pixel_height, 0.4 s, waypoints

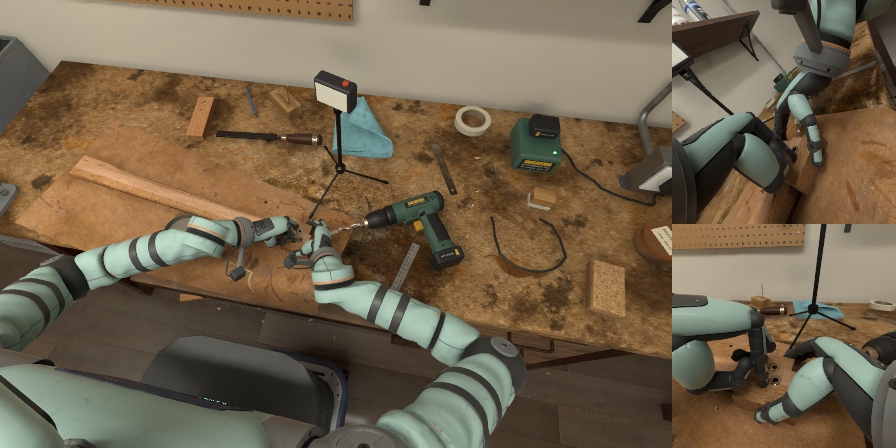R -106 726 332, -64 71 30, 42 -1 91, 67, tips 12 -1 104, 17 78 106, 3 78 106. L -126 710 325, 33 94 9, -79 32 -52, 0, tips 18 -37 67, 15 -38 104, 5 -37 63. Base. Camera 750, -3 89 45, 100 4 0

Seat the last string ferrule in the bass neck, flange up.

R301237025499500500484t504528499i500481500m500490499 L292239032500500500500t501499500i500498500m500500500 B500501500
